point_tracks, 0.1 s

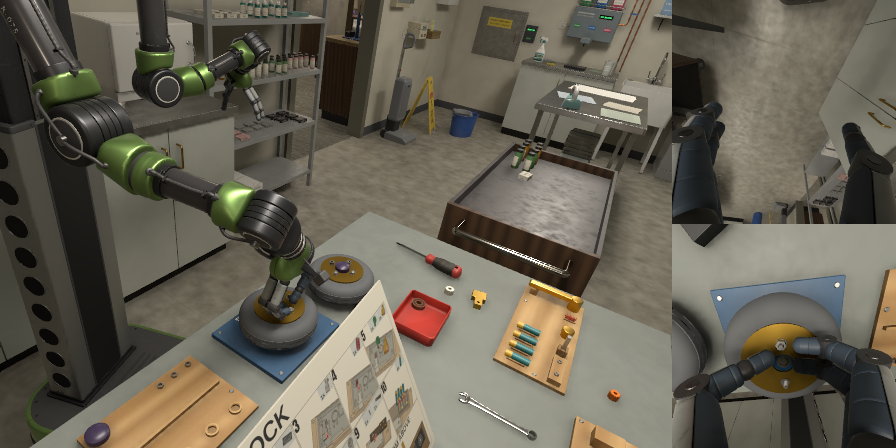R -94 162 832, -12 86 49, -56 35 -75, 17, tips 0 -18 130, 12 17 131, -12 15 130. L -328 -393 1498, -5 79 61, -91 -28 29, 126, tips 0 75 145, 12 -74 147, -12 -74 147. Base. Camera 648, 12 -86 -50
0: (290.9, 255.4, 0.773)
1: (292.4, 302.0, 0.846)
2: (280.1, 311.5, 0.818)
3: (0.000, -0.018, 0.130)
4: (0.012, 0.017, 0.131)
5: (-0.012, 0.015, 0.130)
10: (237.9, 75.3, 1.425)
11: (223.2, 105.6, 1.520)
12: (258.9, 114.3, 1.477)
13: (0.000, 0.075, 0.145)
14: (0.012, -0.074, 0.147)
15: (-0.012, -0.074, 0.147)
base: (0.000, 0.000, 0.000)

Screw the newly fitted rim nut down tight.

0: (289.8, 256.3, 0.770)
1: (287.2, 301.4, 0.845)
2: (285.6, 314.6, 0.812)
5: (-0.012, 0.016, 0.130)
10: (237.9, 75.4, 1.426)
11: (223.2, 105.6, 1.520)
12: (258.9, 114.3, 1.477)
